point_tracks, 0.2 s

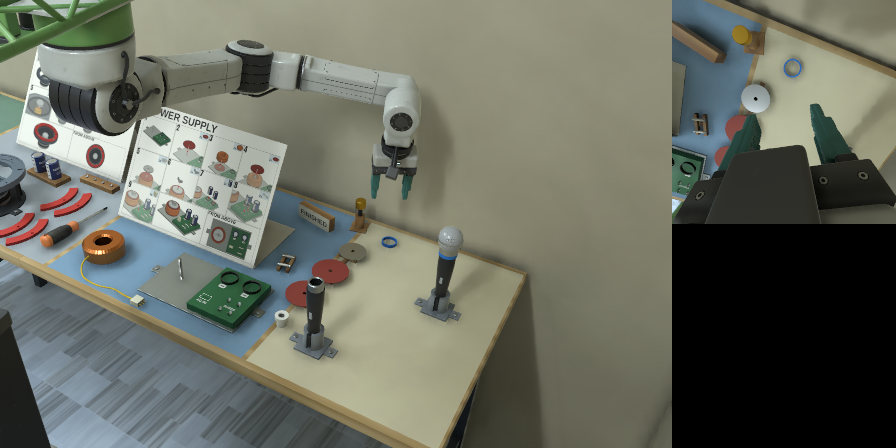R 123 -75 1481, -6 69 72, 100 3 6, 60. Base. Camera 1808, 5 -82 -57
0: (395.0, 150.1, 1.395)
1: (371.1, 190.0, 1.479)
2: (405.7, 191.0, 1.483)
base: (0.000, 0.000, 0.000)

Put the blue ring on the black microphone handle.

0: (397.7, 164.5, 1.439)
1: (373.2, 201.3, 1.524)
2: (406.1, 200.2, 1.536)
